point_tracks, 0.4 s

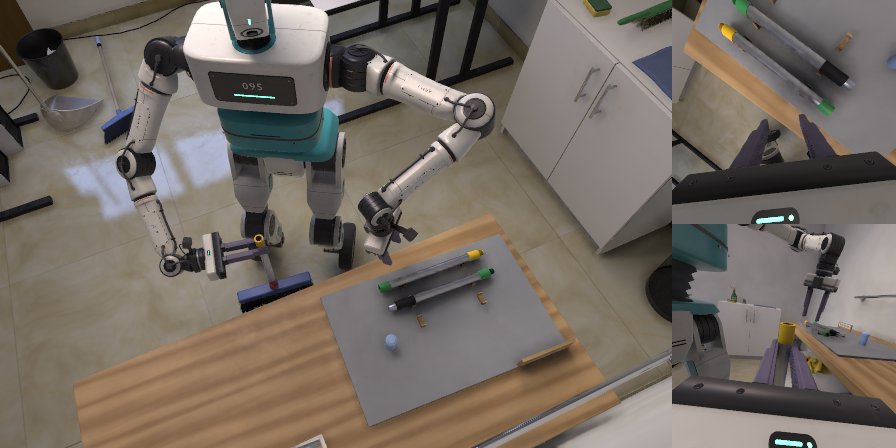R -205 62 1422, 97 -21 9, 23 84 -49, 21. L 151 71 1360, 25 41 88, -39 87 -30, 56. Base. Camera 1309, -3 -50 -87
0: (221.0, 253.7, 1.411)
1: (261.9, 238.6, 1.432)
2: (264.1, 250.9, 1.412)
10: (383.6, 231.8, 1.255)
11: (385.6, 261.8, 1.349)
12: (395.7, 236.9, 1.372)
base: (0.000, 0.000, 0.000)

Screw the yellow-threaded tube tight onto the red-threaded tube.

0: (221.2, 253.7, 1.412)
1: (262.7, 241.6, 1.428)
2: (263.8, 247.7, 1.418)
10: (425.9, 240.9, 1.264)
11: (436.7, 269.0, 1.352)
12: (429.5, 243.6, 1.386)
